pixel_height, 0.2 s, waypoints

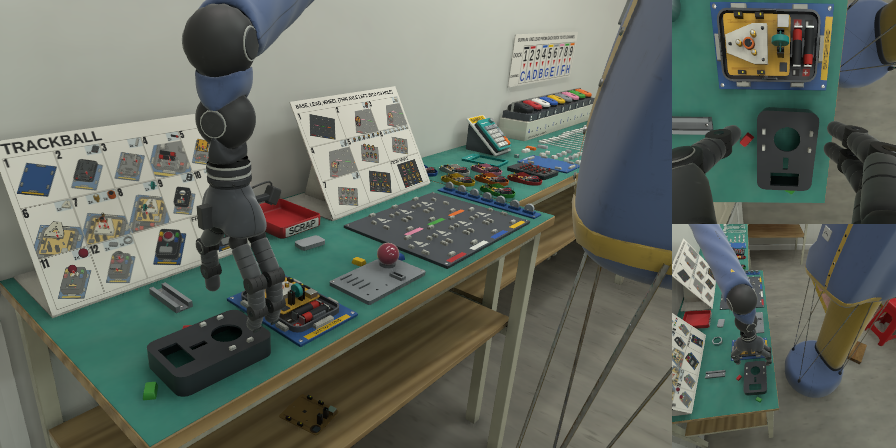R -137 409 705, 1 100 0, 68 0 -73, 112, tips 0 -68 177, 15 66 178, -15 66 178. Camera 483, 1 38 92, 100 -3 0

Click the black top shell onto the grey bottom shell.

R225302072500500500501t500500499i500500500m500500499
